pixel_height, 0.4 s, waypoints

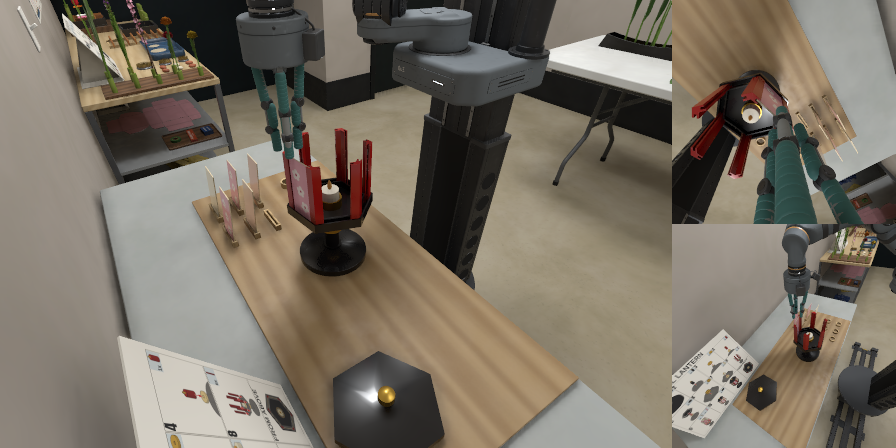R -92 296 580, 0 100 -1, -76 -1 -65, 26. Base. Camera 594, -2 63 77, 100 3 0

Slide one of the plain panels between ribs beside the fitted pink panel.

R252138278501507500500 B500500500
